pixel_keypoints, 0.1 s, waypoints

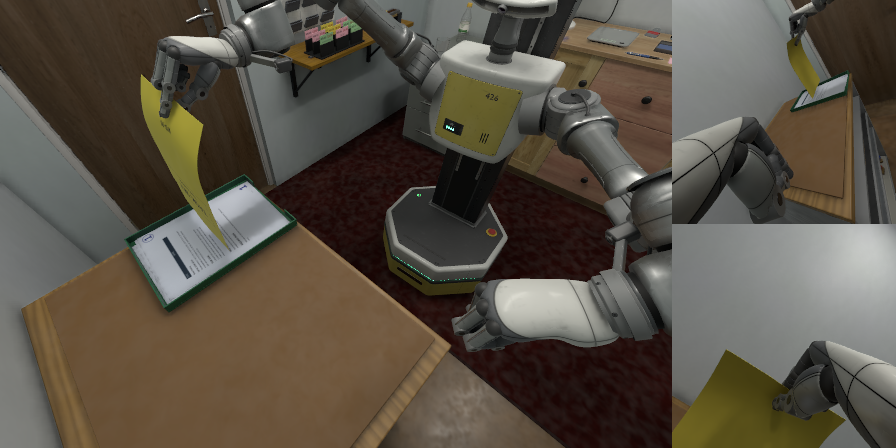R -274 -187 494, -52 83 21, -54 -12 -84, 0, tips 17 44 135, 18 57 136, 7 49 67, -11 47 60. L 182 142 403, -21 62 76, 97 20 10, 0, tips 23 -48 87, 19 -51 134, 6 -47 80, -11 -43 72. Base. Camera 556, -4 -65 -76

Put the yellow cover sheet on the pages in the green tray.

R394248570370349570357340564t501513495i503485495m500499501r500500500 L696595501640658500626654500t500499501i500500500m500500500r500500500 B500500500
